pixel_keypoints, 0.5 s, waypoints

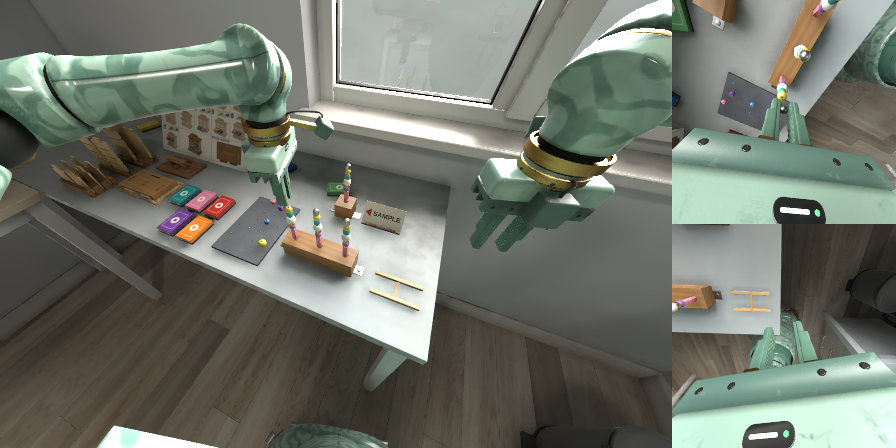R 230 24 332, 0 67 74, 99 11 -9, 26. L -102 -55 440, 0 66 75, -14 74 -65, 12. Base. Camera 475, 0 -67 -74

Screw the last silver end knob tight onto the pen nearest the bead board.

R710421500 L439374509450465513453452503 B500500500
